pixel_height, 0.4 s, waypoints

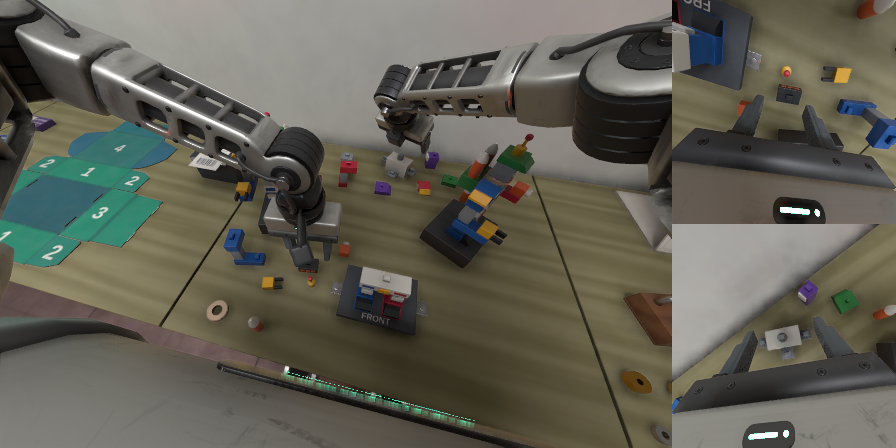R 185 349 514, 39 79 47, 77 0 -64, 79. L -49 387 217, 0 100 -3, -99 0 14, 55. Base. Head 12 54. Camera 454, 0 81 59, 100 0 0

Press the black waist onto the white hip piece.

R402146082501500500500 L307256045504496500500 B500500500
